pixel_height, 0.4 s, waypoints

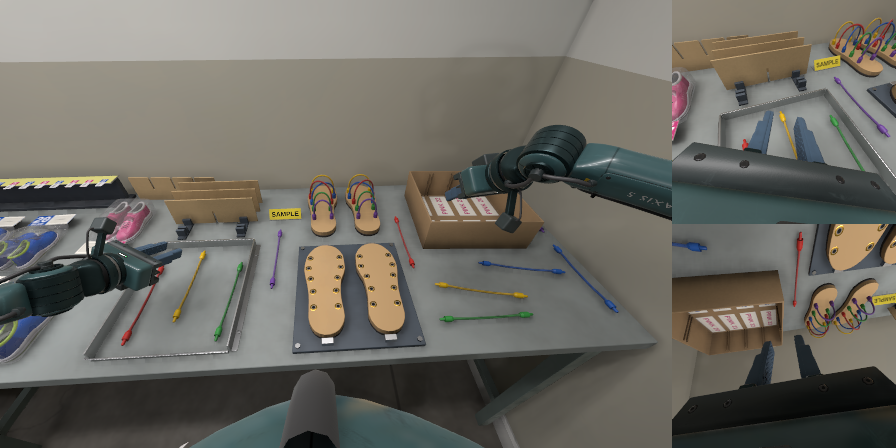R 265 322 466, -14 76 64, -98 0 -20, 30. L -378 432 404, 21 49 84, 91 20 -35, 30. Base. Camera 539, 0 66 75, 100 0 0

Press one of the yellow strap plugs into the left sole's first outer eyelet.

R458193217 L184255069463452484500 B500500500
